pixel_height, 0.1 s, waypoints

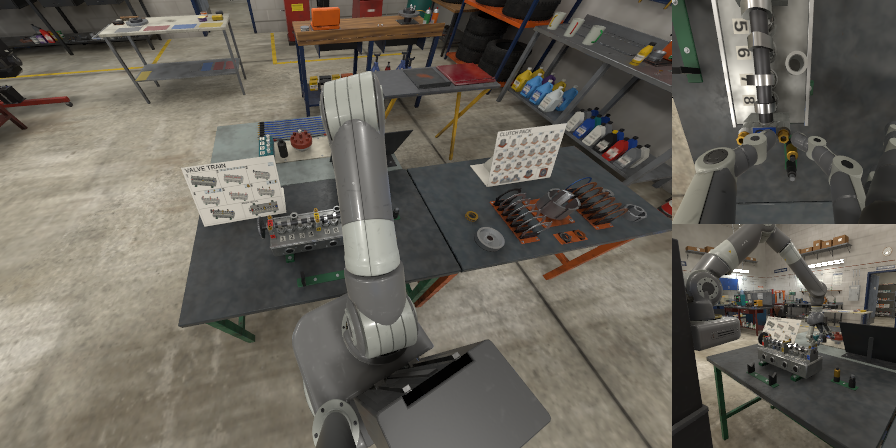R 107 755 659, 0 100 1, -12 -1 99, 19, tips 0 -22 176, 30 125 157, 0 20 178, -30 125 157. Base. Head -26 55. Camera 960, 0 82 58, 100 0 0

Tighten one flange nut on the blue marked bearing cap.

R359199205500417500499t500500500i500501500m500500500r500500500 B500500500 E505502
